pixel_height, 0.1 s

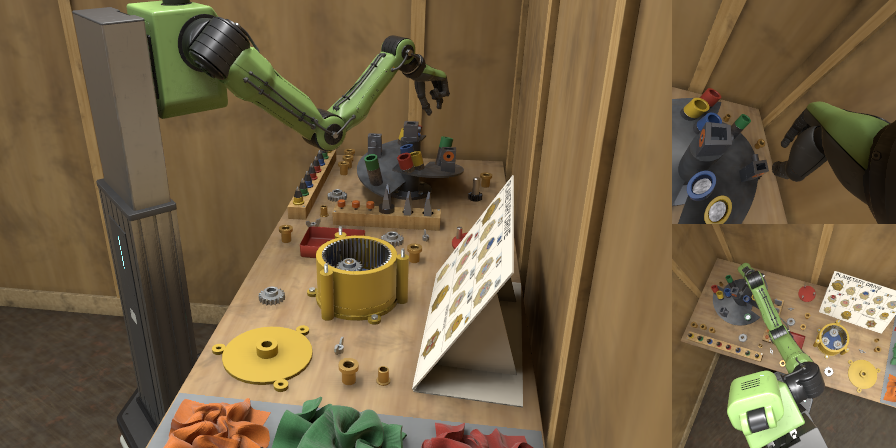R 260 499 1757, 22 98 1, 73 -17 66, 15, tips 14 26 124, 15 68 125, 7 44 74, -10 40 66. Base. Camera 782, -1 44 90, 100 2 0

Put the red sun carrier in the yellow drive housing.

R433106284500500500501t500500500i499500500m500500500r500500500 B514499432
